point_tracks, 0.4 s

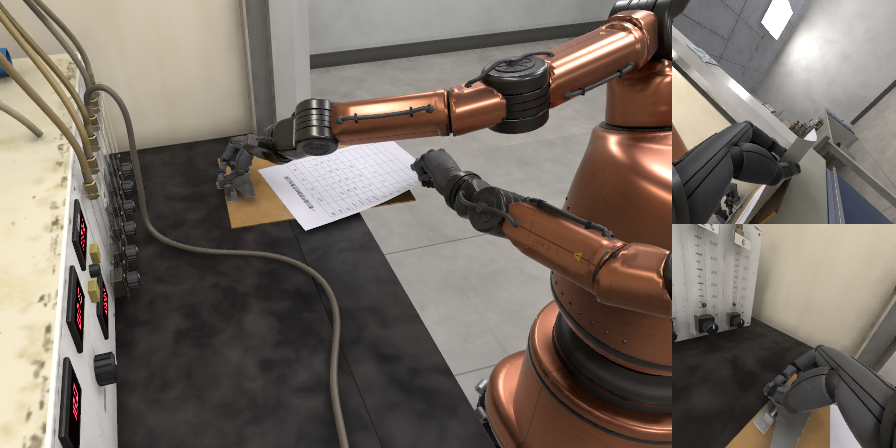R -194 -76 1059, -56 75 34, -47 -63 61, 0, tips 18 32 103, 14 48 104, 5 37 58, -8 34 51. L 156 -81 1071, -31 20 93, 33 94 -9, 0, tips 13 -32 105, 14 -44 106, 5 -37 62, -9 -34 55. Camera 597, 0 -80 -60
0: (259.3, 123.0, 1.018)
1: (225.3, 182.3, 1.053)
2: (221.1, 175.5, 1.065)
3: (0.018, 0.032, 0.103)
4: (0.014, 0.048, 0.104)
5: (0.005, 0.037, 0.058)
6: (-0.008, 0.034, 0.051)
10: (457.9, 156.4, 0.960)
11: (425.9, 182.4, 1.070)
12: (422.0, 171.7, 1.072)
13: (0.013, -0.032, 0.105)
14: (0.014, -0.044, 0.106)
15: (0.005, -0.037, 0.062)
16: (-0.009, -0.034, 0.055)

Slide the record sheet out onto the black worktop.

0: (259.1, 127.8, 1.025)
1: (226.2, 187.0, 1.060)
2: (222.0, 180.3, 1.073)
3: (0.013, 0.030, 0.104)
4: (0.014, 0.047, 0.104)
10: (463.0, 145.5, 0.940)
11: (430.1, 173.2, 1.051)
12: (426.0, 162.3, 1.053)
13: (0.013, -0.042, 0.103)
14: (0.015, -0.038, 0.104)
